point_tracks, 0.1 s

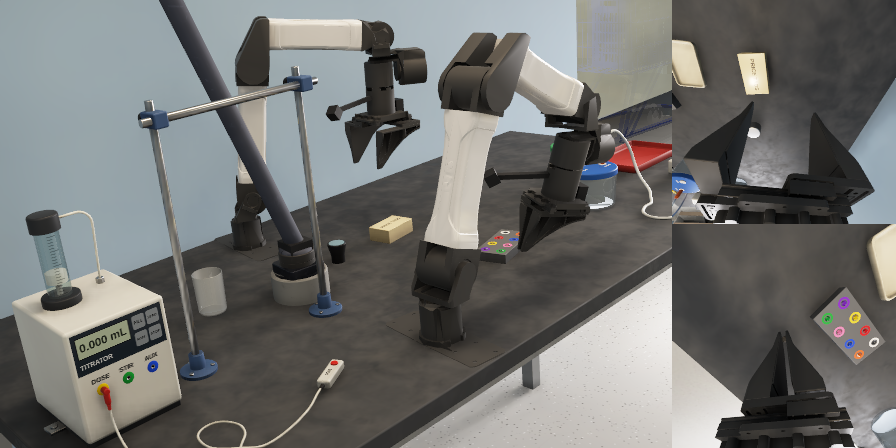R 322 35 1399, -15 92 37, -37 -40 84, 6. L 64 -129 1659, 8 95 31, -59 -21 78, 75. Camera 573, -11 -94 -32
0: (539.8, 177.7, 1.354)
1: (527.1, 246.5, 1.388)
2: (518.4, 240.1, 1.410)
10: (362.3, 100.7, 1.621)
11: (352.3, 156.0, 1.696)
12: (381.2, 162.8, 1.622)

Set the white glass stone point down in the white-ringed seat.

0: (538.6, 170.7, 1.402)
1: (518.4, 235.5, 1.438)
2: (514.1, 230.3, 1.457)
10: (362.4, 100.8, 1.621)
11: (352.3, 156.1, 1.696)
12: (381.3, 162.9, 1.621)
